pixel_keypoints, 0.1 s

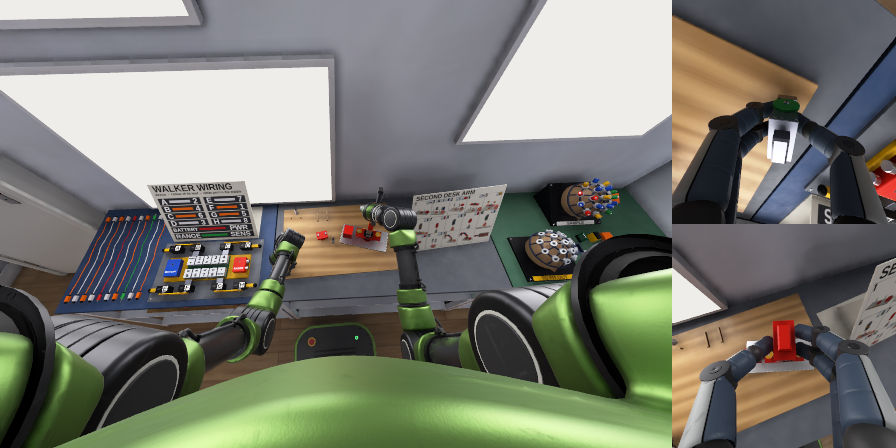R 155 -60 879, 18 -16 97, 98 15 -15, 19, tips 0 -18 145, 12 19 146, -12 17 147. L -223 194 1014, 2 48 88, -91 36 -18, 8, tips 0 14 144, 12 -11 146, -12 -12 146. Base. Camera 1753, 0 -49 -87

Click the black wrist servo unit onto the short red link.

R538481492531475494544478492t500498500i500504500m500504500 L439537477450551482453549478t500471484i500525487m500525487 B500500500
